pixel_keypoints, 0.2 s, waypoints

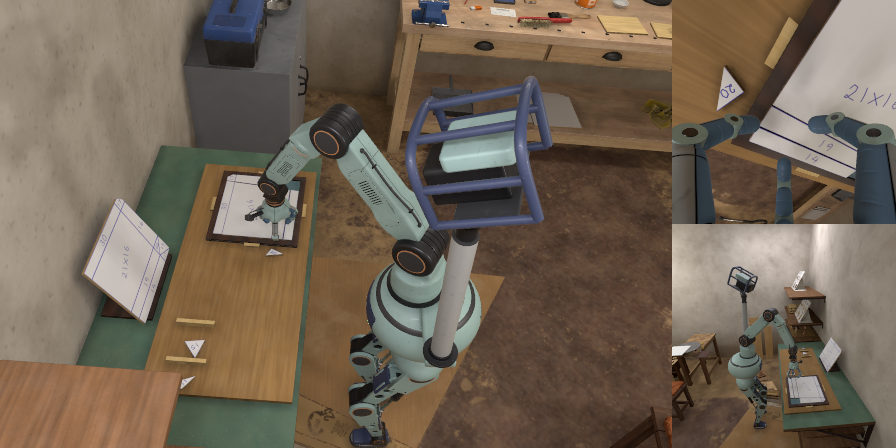R -192 8 1793, -5 54 84, 1 -84 54, 60, tips 0 -38 139, 33 19 139, -32 19 139. Base. Camera 1443, 6 -65 -76

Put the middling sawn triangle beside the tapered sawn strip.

R439476500440525498442490501t500500500i500500500m500500500 B500500500
